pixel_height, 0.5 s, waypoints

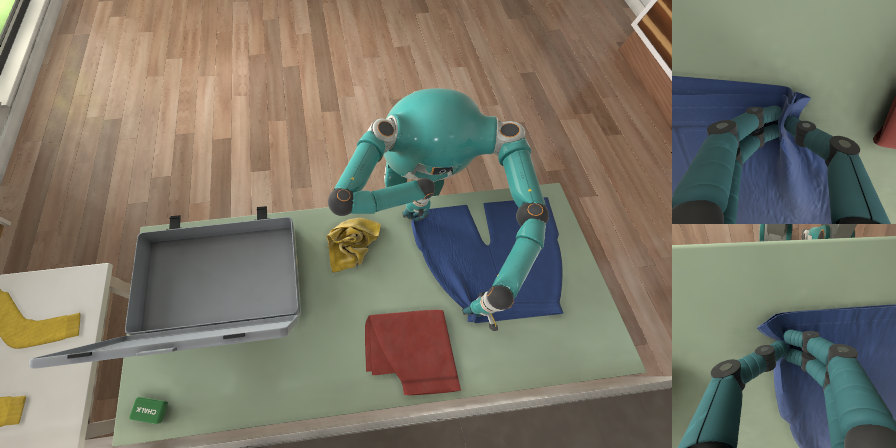R 324 1252 603, 5 100 1, 99 -5 12, 0, tips 0 -5 142, 12 8 145, -12 8 144. L 506 1252 220, 3 100 -1, -99 3 -13, 1, tips 0 8 143, 12 -10 144, -12 -10 145. Base. Camera 1269, 0 91 42, 100 0 0

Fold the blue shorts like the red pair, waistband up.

R418212054503500500500t500518489i500484492m500484492 L475310027499500500499t500479488i500516493m500517492 B500500500
